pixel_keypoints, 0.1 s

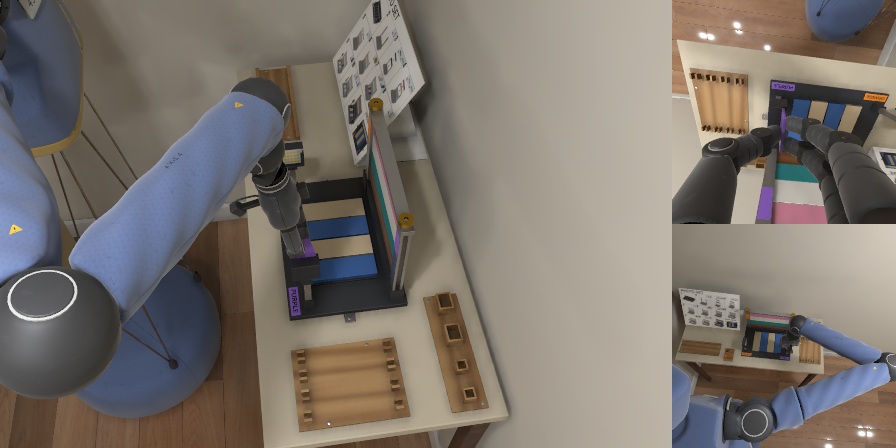R -75 29 1166, 16 55 82, -20 -80 57, 0, tips 0 -13 176, 15 9 177, -15 8 178. Base. Camera 2066, 0 -58 -81

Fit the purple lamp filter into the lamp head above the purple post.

R450468504463529504461516504t500512495i500492496m500489495
